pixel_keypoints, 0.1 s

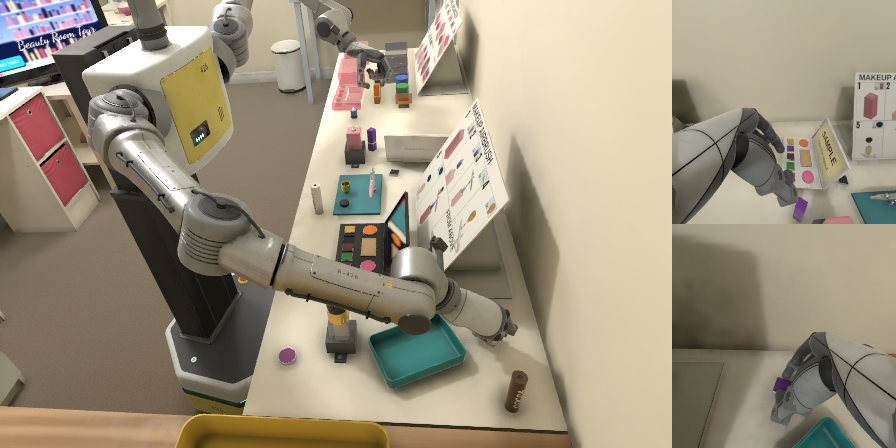R 292 201 885, 31 49 81, 84 26 -48, 8, tips 17 33 122, 18 69 124, 7 47 72, -11 44 64. L 120 -420 1395, 15 99 7, -99 15 -3, 16, tips 16 -28 122, 18 -73 123, 7 -47 80, -11 -44 71. Base. Camera 778, -10 -76 -64

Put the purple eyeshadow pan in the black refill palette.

R646619497643649495654655500t500503499i501497499m500500501r500500500 L532235500530295500545293500t500501500i500501500m500500500r500500499 B500500500
